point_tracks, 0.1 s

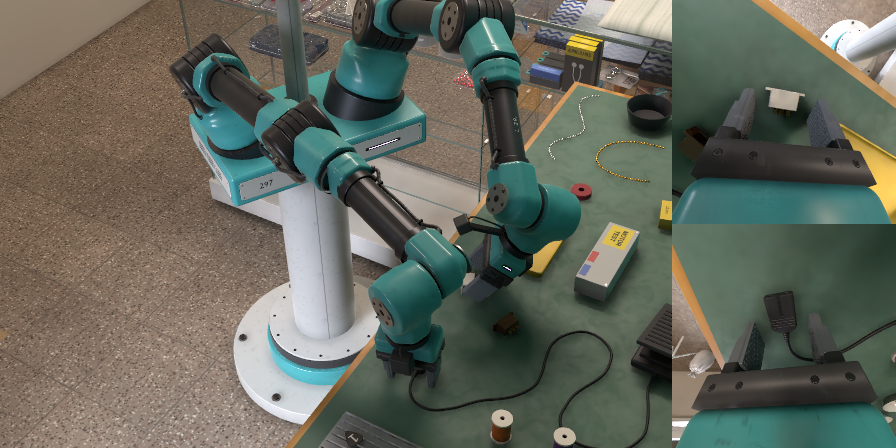R 123 230 1503, 14 66 74, 93 18 -33, 56. L 244 91 1639, -51 58 63, 17 -65 74, 66. Camera 1183, -6 -75 -66
0: (406.2, 324.3, 1.414)
1: (389.9, 362.8, 1.515)
2: (435.7, 373.7, 1.490)
10: (520.2, 235.8, 1.563)
11: (477.7, 258.9, 1.671)
12: (474.5, 293.3, 1.607)

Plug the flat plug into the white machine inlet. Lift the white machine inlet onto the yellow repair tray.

0: (406.9, 325.9, 1.416)
1: (390.6, 364.2, 1.517)
2: (436.4, 375.1, 1.492)
10: (519.5, 237.0, 1.565)
11: (477.1, 260.1, 1.672)
12: (473.9, 294.4, 1.608)
